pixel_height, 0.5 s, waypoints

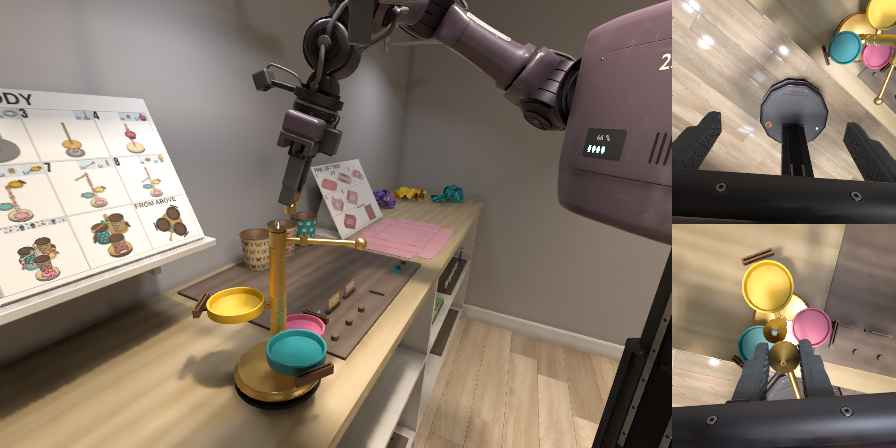R -64 113 514, -27 96 5, 19 0 98, 25. L 25 -78 285, 0 100 0, -12 0 99, 110. Base. Camera 443, 1 29 96, 100 -4 0

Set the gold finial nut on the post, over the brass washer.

R280195328500500500475 L374009521500500500500 B500500500
